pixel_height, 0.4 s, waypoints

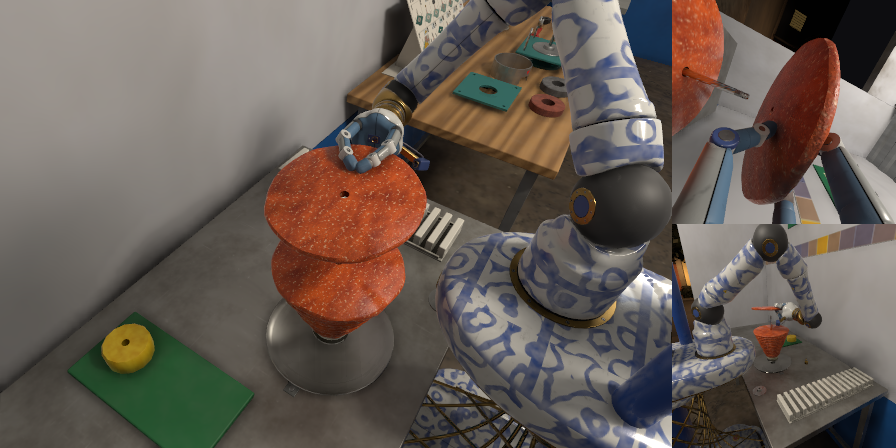R 61 394 508, -34 -6 -94, -6 -99 9, 5, tips 0 -17 146, 5 4 145, -7 5 144. Base. Camera 767, 5 71 70, 100 -7 0

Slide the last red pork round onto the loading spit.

R353179354495493511507t500527484i486477483m511485490
